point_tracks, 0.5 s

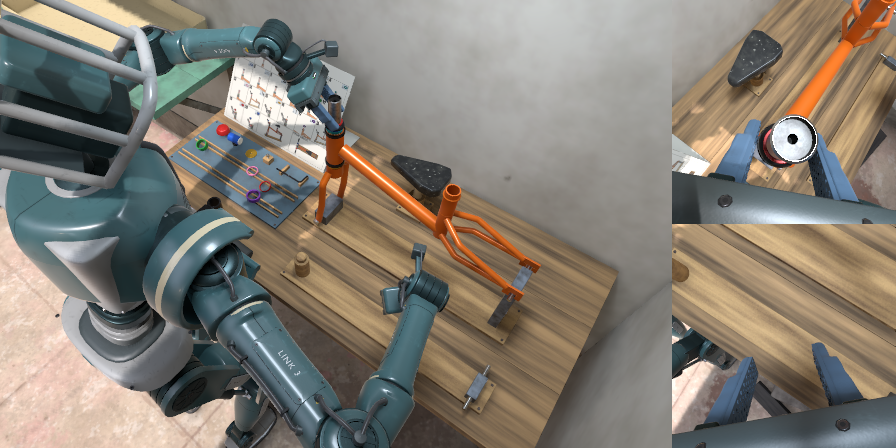R 138 162 994, -5 23 97, 99 -11 8, 54. L -2 -234 1043, 57 56 60, -21 80 -56, 45. Base. Camera 1106, 0 -57 -82
0: (413.7, 296.3, 0.877)
1: (384.1, 303.4, 0.991)
2: (418.8, 299.0, 0.997)
10: (300.3, 74.1, 0.971)
11: (330.9, 125.7, 1.025)
12: (337.2, 105.4, 1.061)
base: (0.000, 0.000, 0.000)

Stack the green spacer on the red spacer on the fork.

0: (413.7, 296.4, 0.877)
1: (384.1, 303.5, 0.991)
2: (418.8, 299.1, 0.997)
10: (280.3, 69.6, 0.974)
11: (311.7, 121.4, 1.027)
12: (318.9, 101.2, 1.064)
